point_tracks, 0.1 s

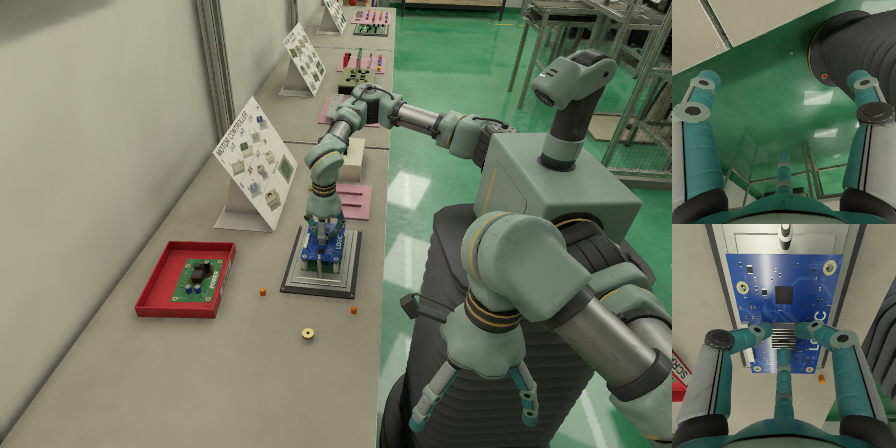R -32 33 1163, -2 77 63, 80 39 -45, 25, tips 0 -22 146, 19 11 146, -15 9 145. L 169 217 563, -1 79 61, -5 -61 79, 142, tips 0 82 147, 71 -41 147, -71 -41 147. Base. Camera 823, 1 -79 -61
0: (323.0, 199.5, 1.087)
1: (316.5, 232.0, 1.173)
2: (329.7, 238.6, 1.153)
3: (0.000, -0.022, 0.146)
4: (0.019, 0.011, 0.146)
5: (-0.015, 0.009, 0.145)
10: (484.0, 329.1, 0.490)
11: (447.5, 337.1, 0.628)
12: (483.8, 451.1, 0.499)
13: (0.000, 0.082, 0.147)
14: (0.071, -0.041, 0.147)
15: (-0.071, -0.041, 0.147)
base: (0.000, 0.000, 0.000)

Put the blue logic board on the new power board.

0: (323.1, 201.8, 1.092)
1: (318.7, 235.0, 1.174)
2: (327.6, 239.5, 1.161)
3: (0.000, -0.007, 0.139)
4: (0.000, -0.004, 0.135)
5: (-0.001, 0.001, 0.137)
10: (484.1, 328.9, 0.490)
11: (447.6, 336.9, 0.628)
12: (483.9, 450.9, 0.499)
base: (0.000, 0.000, -0.001)
